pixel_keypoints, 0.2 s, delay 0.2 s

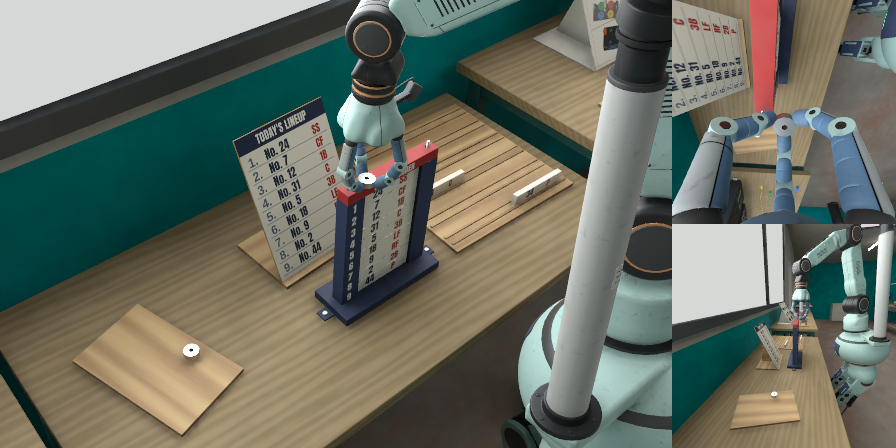R 45 -68 1125, -4 73 68, 27 66 -70, 21, tips 0 -18 146, 17 9 146, -15 9 146. Base. Camera 1036, 3 -72 -69

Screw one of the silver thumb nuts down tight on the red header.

R578275544566367536574381547t500507498i490494495m509495496 B500500500
